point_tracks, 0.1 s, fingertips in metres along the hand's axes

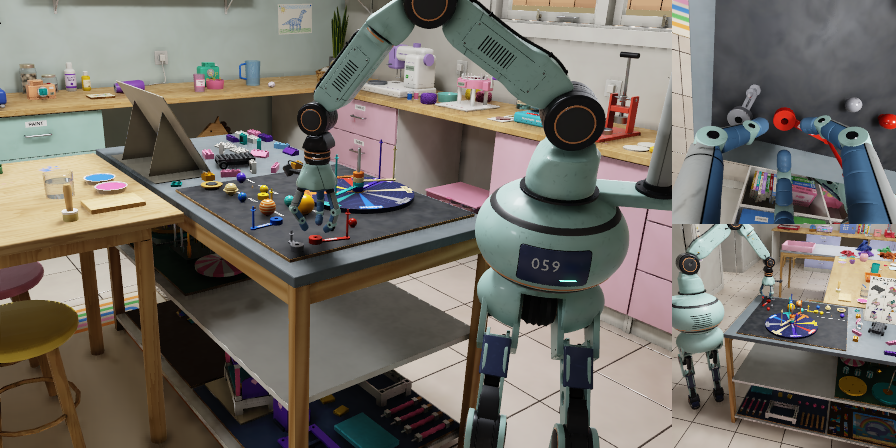R -46 -1 1524, -2 94 34, 93 -11 36, 42, tips 0 -28 146, 25 15 146, -26 15 146. Base. Camera 1331, 2 -94 -34
0: (316.1, 173.4, 1.483)
1: (303.2, 224.1, 1.513)
2: (327.9, 221.2, 1.535)
3 thumb: (0.000, -0.028, 0.146)
4 index: (0.025, 0.015, 0.146)
5 middle: (-0.026, 0.015, 0.146)
base: (0.000, 0.000, 0.000)

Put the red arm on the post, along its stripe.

0: (314.7, 179.0, 1.490)
1: (301.8, 229.5, 1.519)
2: (326.6, 226.4, 1.542)
